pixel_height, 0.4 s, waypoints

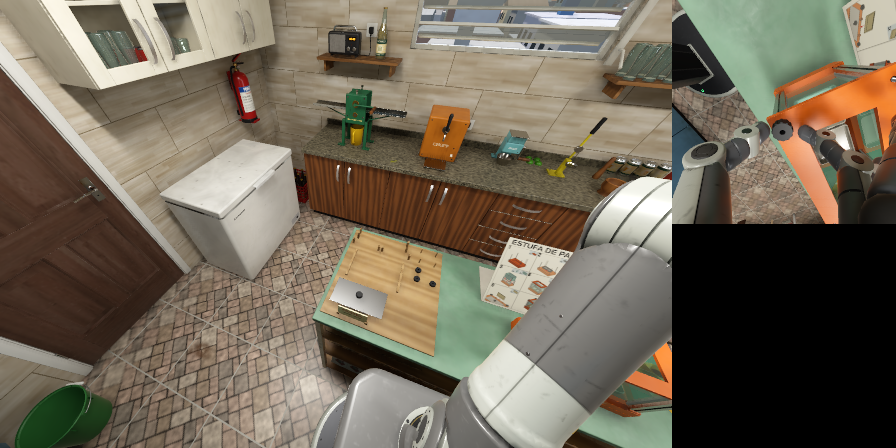R 656 693 192, 2 100 0, 79 -2 61, 35, tips 0 -30 176, 30 124 157, 0 28 178, -30 124 158. Base. Camera 933, 0 72 70, 100 0 0

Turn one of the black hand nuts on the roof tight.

R567346240501400500501t500500500i500500500m500499500r500502499 B500500500
